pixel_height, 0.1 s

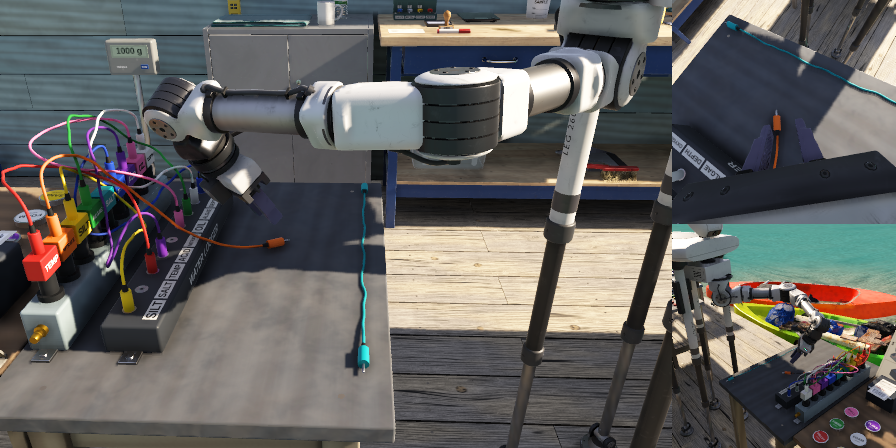R -114 397 808, 44 83 34, 65 -2 -76, 32. Base. Camera 479, 0 46 89, 100 1 0

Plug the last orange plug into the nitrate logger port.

R267219062504497496500 B500500500
